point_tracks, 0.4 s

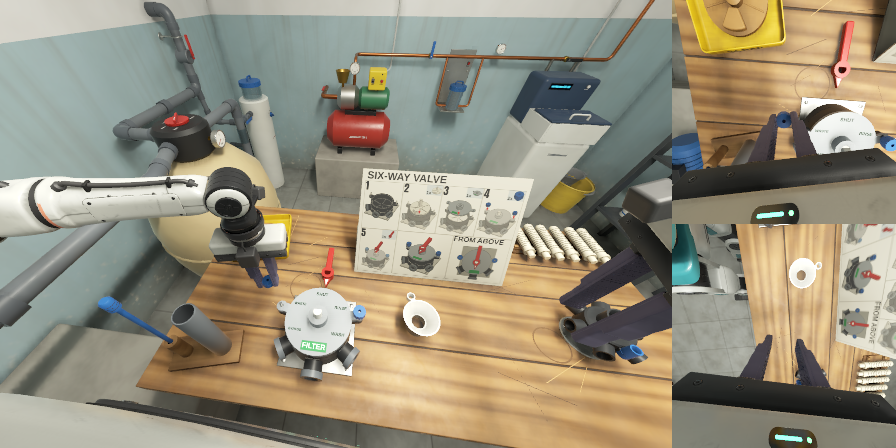R 335 128 305, 0 69 72, 34 -68 65, 42. L -160 132 524, 0 69 72, 100 -7 7, 24. Base. Head 9 46. Camera 586, 0 -69 -72
0: (677.9, 268.5, 0.218)
1: (590.0, 339.9, 0.285)
2: (572.9, 296.4, 0.325)
10: (253.3, 248.2, 0.437)
11: (276.2, 278.6, 0.526)
12: (257.1, 280.2, 0.523)
base: (0.000, 0.000, 0.000)
head: (0.156, 0.804)

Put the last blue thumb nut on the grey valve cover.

0: (677.8, 268.5, 0.219)
1: (589.9, 339.9, 0.285)
2: (572.9, 296.4, 0.325)
10: (259.3, 254.1, 0.404)
11: (276.2, 283.9, 0.495)
12: (268.4, 289.7, 0.485)
